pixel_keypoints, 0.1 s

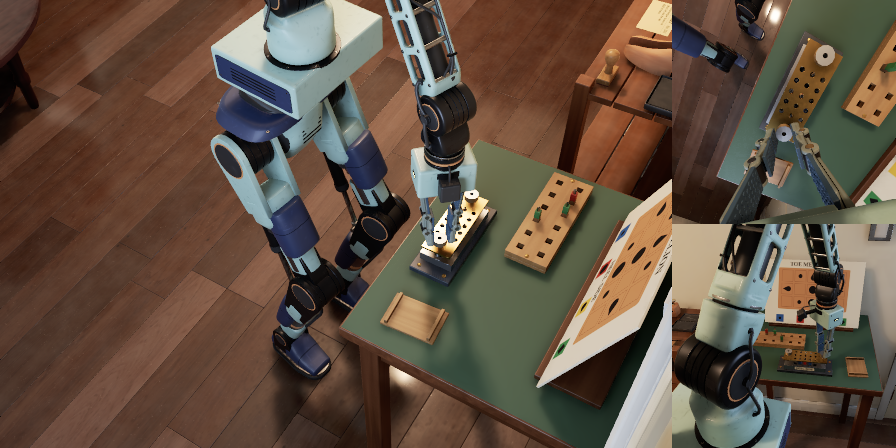R 181 13 1390, 6 66 75, 99 -15 5, 24. Base. Camera 1163, -6 -64 -76

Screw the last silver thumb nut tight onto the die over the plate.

R607439502594513502614509502 B500500500
